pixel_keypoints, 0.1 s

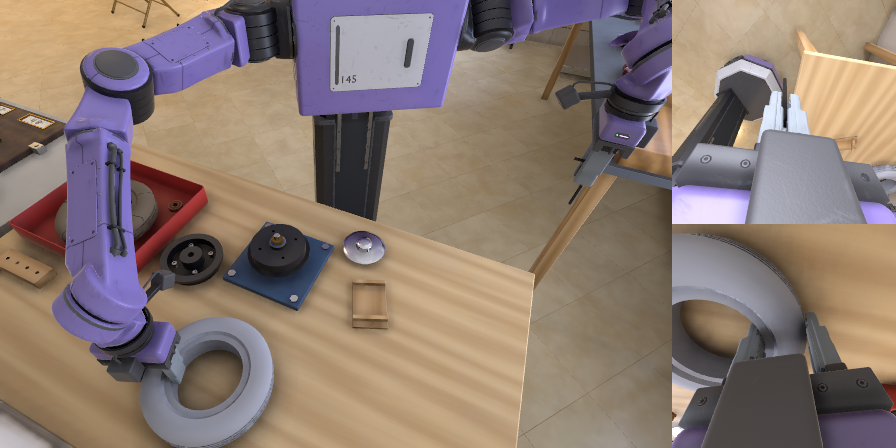R -278 232 594, -2 68 73, -100 -6 2, 48. L 428 -85 648, -2 68 74, -43 66 -62, 8. Base. Camera 637, 2 -68 -73

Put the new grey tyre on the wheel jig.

R292661485340716487304713487 L787332500746430504747420496 B500500500
